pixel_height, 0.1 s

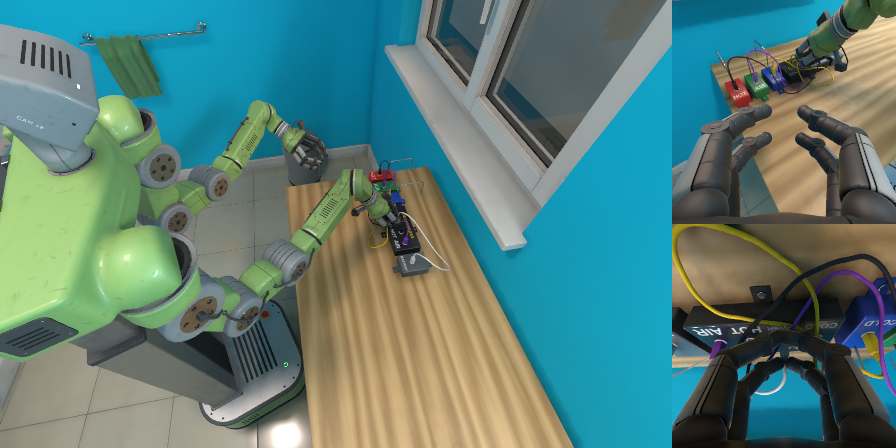R 172 859 663, 58 81 9, -14 -1 99, 0, tips 18 -6 143, 18 3 142, -18 8 145, -18 -7 145. L -83 751 854, 77 55 -34, -40 0 -91, 28, tips 18 22 147, 18 -21 146, -18 -22 146, -18 22 146. Base. Camera 924, -3 80 60, 100 3 0

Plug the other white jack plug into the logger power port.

R392216067500500500500t500525484i500468478m500461471r500537472 L319159173500500500501i500499500m500499500r500500500 B500500500
